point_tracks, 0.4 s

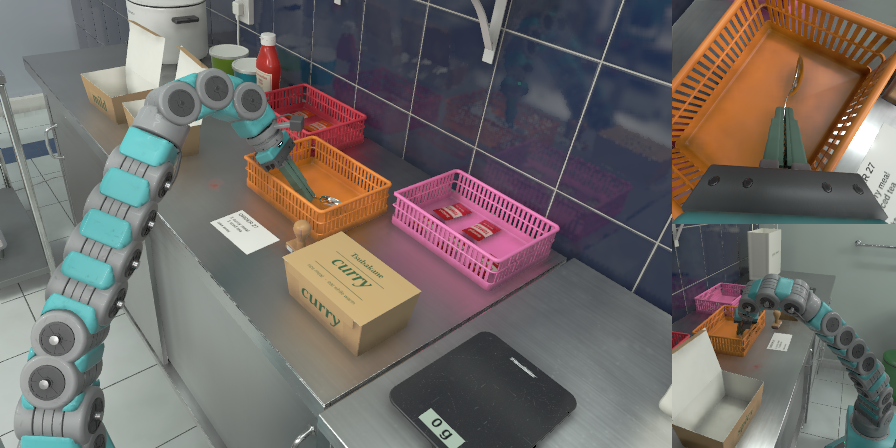R -60 -61 1151, 52 73 44, -35 65 -67, 1. Camera 1535, 8 -82 -57
0: (274.1, 148.9, 1.098)
1: (308.6, 190.9, 1.158)
2: (304.7, 197.2, 1.144)

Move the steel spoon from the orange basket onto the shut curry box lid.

0: (264.2, 129.4, 1.048)
1: (308.0, 167.1, 1.108)
2: (305.0, 173.9, 1.096)
